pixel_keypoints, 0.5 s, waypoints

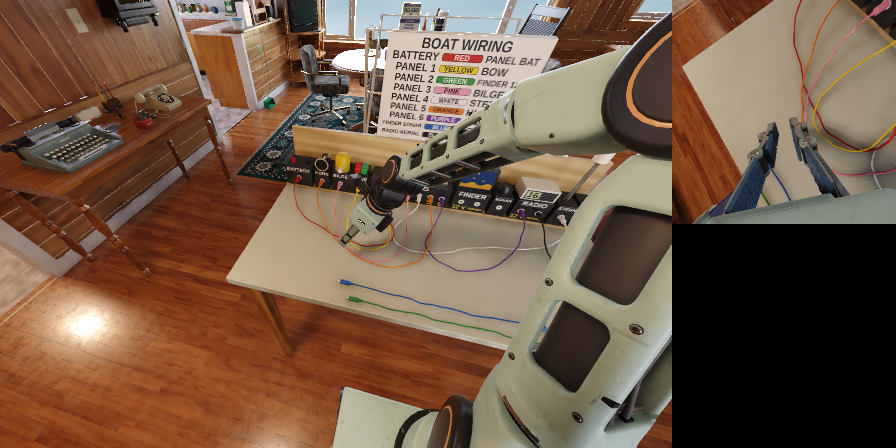R 32 38 701, -35 46 82, 58 -58 57, 22. Base. Camera 637, 0 -70 -72

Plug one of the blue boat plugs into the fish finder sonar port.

R539538461516580448520562456 B500500500
